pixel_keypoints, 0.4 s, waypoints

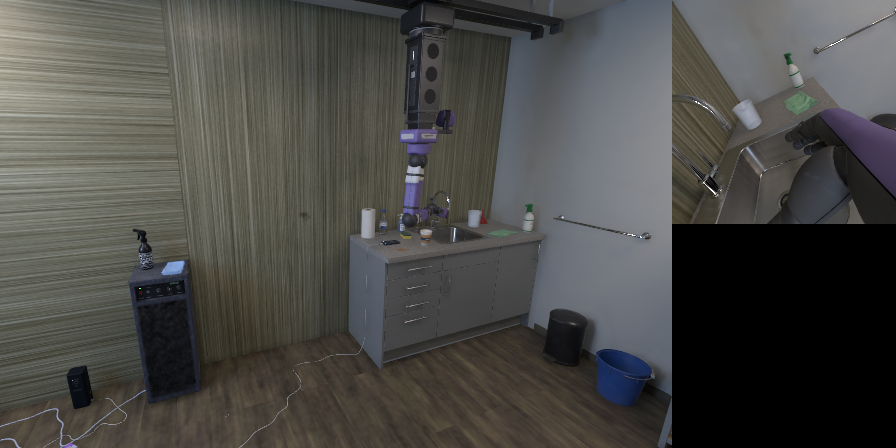R 793 -84 2559, -2 20 98, 100 1 2, 93, tips 15 -10 121, 21 103 119, 4 105 123, -13 106 119, -28 102 98. Base. Camera 772, 0 -97 -24

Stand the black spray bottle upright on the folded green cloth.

R606477500t500500500i500500500m500501500r500500500l500500500 B441500501
